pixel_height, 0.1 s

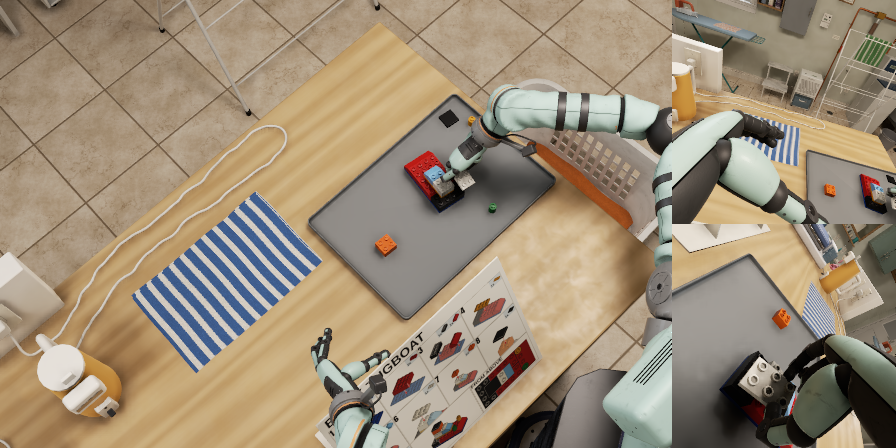R 125 1625 800, -10 99 9, -84 -4 -54, 16, tips 14 18 91, 14 58 91, 5 37 53. L -72 1339 367, 42 53 74, 90 -19 -38, 81, tips 13 10 103, 18 -89 104, 3 -90 105. Base. Camera 1701, -7 92 39, 100 8 0

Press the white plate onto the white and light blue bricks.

R441170078492498491485t500509497i502490496m500500500 L354344362500500500500i500500500m500500500 B500500500
